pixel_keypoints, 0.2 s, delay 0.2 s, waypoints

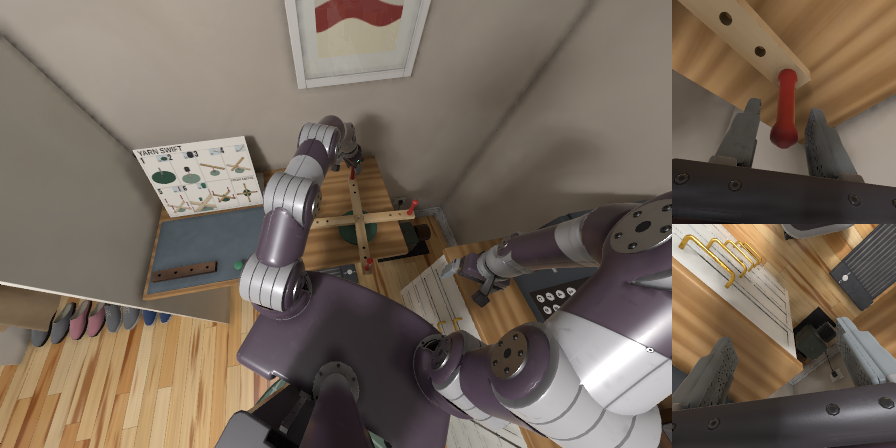R 359 161 631, -1 47 88, -91 -37 19, 94. L 77 -241 959, 22 28 93, -67 -65 35, 44. Base. Camera 879, -1 -47 -88

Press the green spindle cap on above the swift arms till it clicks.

R651564500647596499606571501 L512385483512405485522417484 B500500499
